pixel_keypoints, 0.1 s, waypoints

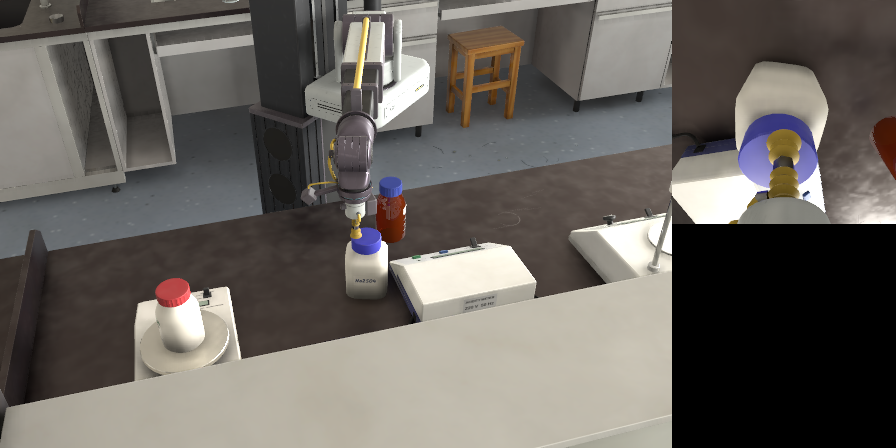R 41 24 1411, 5 81 58, -27 -55 79, 0. Camera 1837, -4 -81 -59

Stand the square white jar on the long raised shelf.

R517439497520516497517508497
